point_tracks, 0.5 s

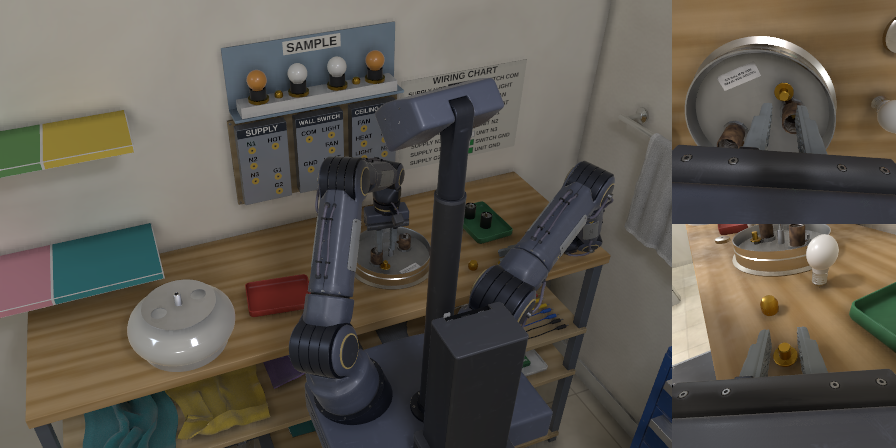R 466 91 1831, -92 27 28, 8 -58 81, 28. L 133 58 1767, 3 81 58, -98 13 -13, 25. Base. Camera 2042, -3 -81 -58
0: (546.5, 244.7, 1.798)
1: (503.9, 261.2, 1.812)
2: (501.7, 250.5, 1.851)
10: (385.5, 207.7, 1.697)
11: (376.6, 245.8, 1.765)
12: (392.9, 243.6, 1.770)
base: (0.000, 0.000, 0.000)

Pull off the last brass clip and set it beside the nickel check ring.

0: (549.2, 237.5, 1.785)
1: (506.6, 255.2, 1.799)
2: (504.1, 244.5, 1.838)
10: (385.4, 207.7, 1.698)
11: (376.5, 245.7, 1.765)
12: (392.9, 243.6, 1.771)
